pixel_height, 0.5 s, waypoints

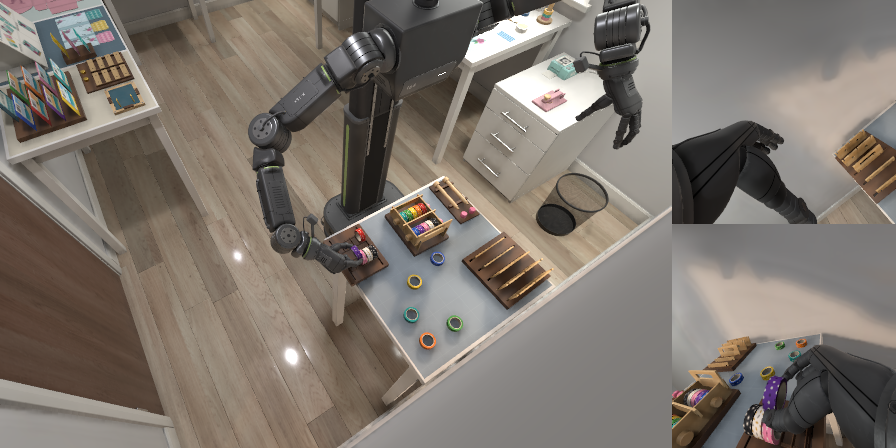R 62 885 467, 74 50 45, 51 0 -86, 24, tips 13 14 104, 13 62 105, 5 38 53, -9 36 47, -18 35 43. L 584 549 599, 0 100 0, -53 0 85, 81, tips 13 10 103, 18 -89 104, 3 -90 105, -11 -90 102, -24 -88 86. Base. Camera 986, 1 84 54, 100 -1 0

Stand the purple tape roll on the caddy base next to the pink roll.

R352259059501501498485t501516497i502485497m500500500r500500500l500500500 L598130437 B500500500
